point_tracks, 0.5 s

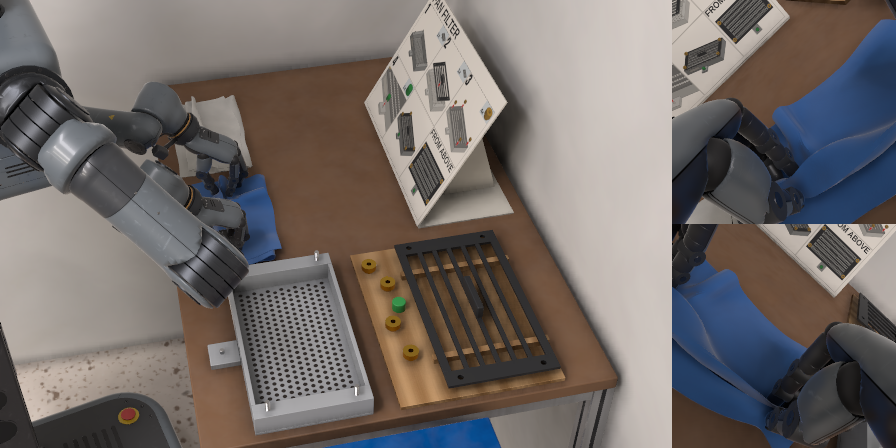R -201 40 1911, 5 74 67, 95 -25 20, 0, tips 16 33 124, 24 50 125, 6 50 124, -13 41 58. L -220 -71 2036, 3 75 66, -99 9 -6, 13, tips 17 -30 123, 24 -57 126, 6 -62 124, -14 -64 123. Base. Camera 1307, -1 -75 -66
0: (217.3, 195.3, 1.830)
1: (220.1, 246.1, 1.909)
2: (230.9, 243.3, 1.913)
3: (0.016, 0.033, 0.124)
4: (0.024, 0.050, 0.125)
5: (0.006, 0.050, 0.124)
6: (-0.013, 0.041, 0.058)
10: (216.0, 137.5, 1.956)
11: (213.9, 187.4, 2.035)
12: (230.6, 186.0, 2.037)
13: (0.017, -0.030, 0.123)
14: (0.024, -0.057, 0.126)
15: (0.006, -0.062, 0.124)
16: (-0.014, -0.064, 0.123)
base: (0.000, 0.000, 0.000)

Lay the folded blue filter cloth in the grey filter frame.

0: (217.8, 197.0, 1.832)
1: (220.7, 247.8, 1.910)
2: (231.2, 245.0, 1.914)
3: (0.018, 0.052, 0.118)
4: (0.023, 0.041, 0.122)
5: (0.006, 0.045, 0.121)
6: (-0.013, 0.042, 0.057)
10: (213.8, 133.4, 1.950)
11: (204.8, 184.4, 2.028)
12: (238.0, 181.2, 2.031)
13: (0.017, -0.016, 0.123)
14: (0.026, -0.077, 0.125)
15: (0.006, -0.077, 0.124)
16: (-0.016, -0.076, 0.121)
